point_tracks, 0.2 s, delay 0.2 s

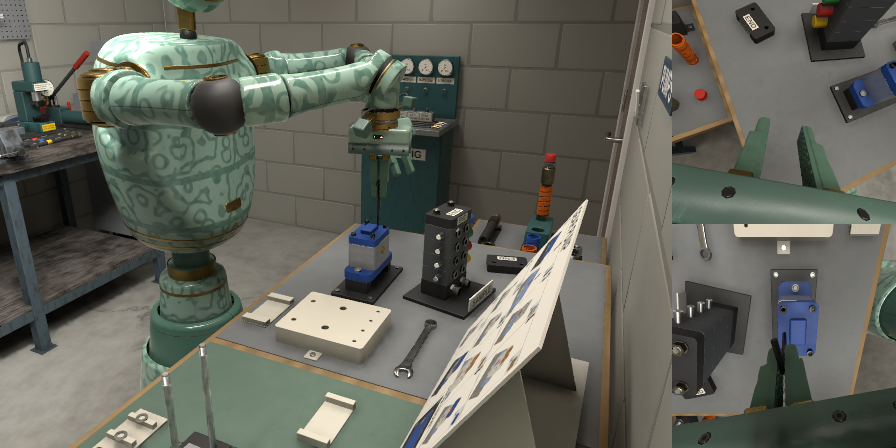R 82 -65 1024, 1 93 36, -97 -7 21, 5. L 157 -128 1264, 30 94 -17, -85 19 -49, 30. Base. Camera 506, 0 -93 -35
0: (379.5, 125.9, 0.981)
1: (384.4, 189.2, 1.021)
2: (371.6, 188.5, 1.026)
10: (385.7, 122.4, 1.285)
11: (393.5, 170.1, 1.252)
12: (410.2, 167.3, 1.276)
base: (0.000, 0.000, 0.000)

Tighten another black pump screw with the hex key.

0: (376.8, 127.2, 0.967)
1: (379.1, 189.8, 1.016)
2: (371.7, 192.1, 1.004)
10: (385.7, 122.5, 1.285)
11: (393.5, 170.2, 1.252)
12: (410.3, 167.3, 1.276)
base: (0.000, 0.000, 0.001)
